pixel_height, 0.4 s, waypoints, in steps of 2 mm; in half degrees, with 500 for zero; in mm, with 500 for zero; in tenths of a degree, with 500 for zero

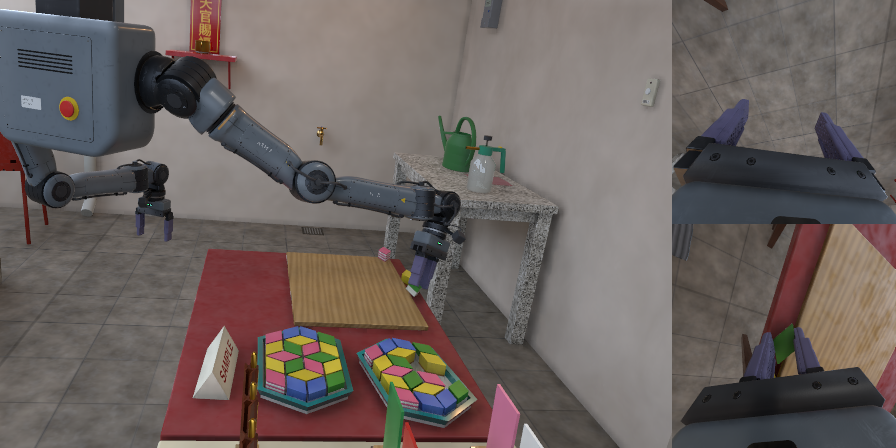R 269 544 1323, -21 91 -35, -72 -39 -57, 29. L -538 657 1788, 0 100 0, -96 0 30, 94. Base. Camera 1340, 3 30 95, 99 -11 0

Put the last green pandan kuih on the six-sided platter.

R420273411500503496497 L153233342
